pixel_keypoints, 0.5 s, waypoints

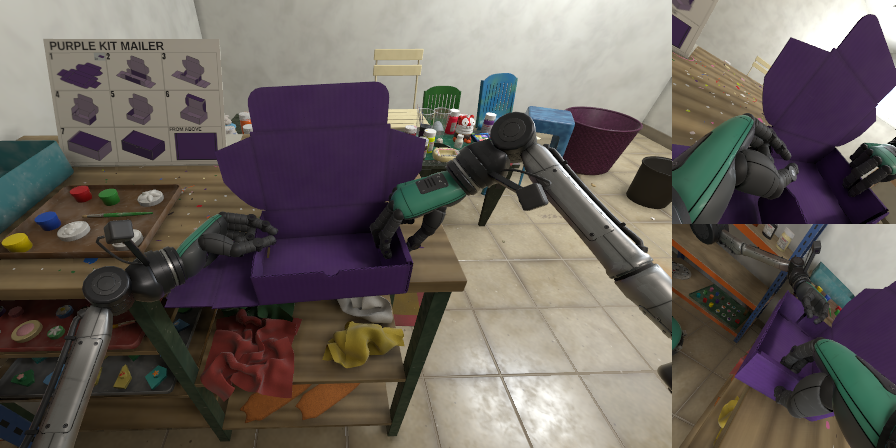R 108 41 511, -13 77 62, -99 -6 -13, 14, tips 15 43 123, 24 72 125, 6 72 125, -10 42 57, -22 41 52. L -110 23 513, 98 10 20, 7 71 -70, 0, tips 20 -39 122, 17 -61 125, 7 -43 72, -10 -40 65, -21 -39 58. Base. Head -2 26. Camera 1206, 1 -77 -64

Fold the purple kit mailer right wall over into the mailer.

R600442507570534498559531497t503527486i498486496m499486495r500501499l500501499 L357517515433536507434517518t495507502i498496501m500500500r500500500l500500499 B500500500
